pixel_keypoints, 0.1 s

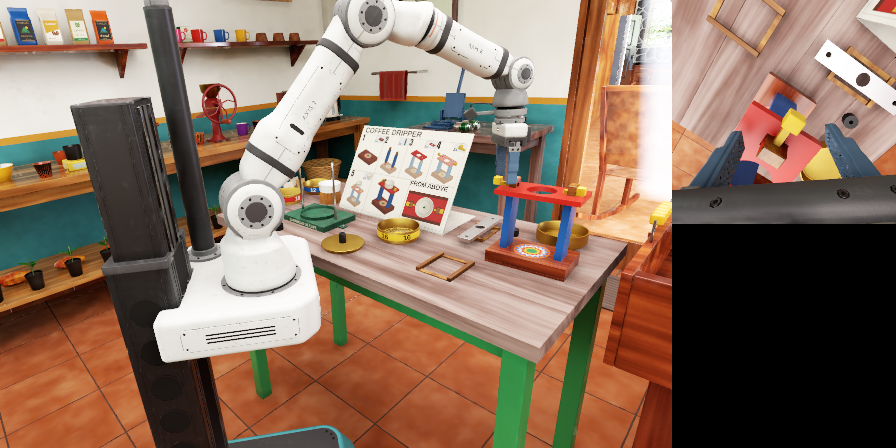R 400 -116 978, 6 95 30, 9 -31 95, 78. Base. Camera 477, -6 -93 -36

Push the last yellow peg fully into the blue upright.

R668348503684429501653423497 B500500500
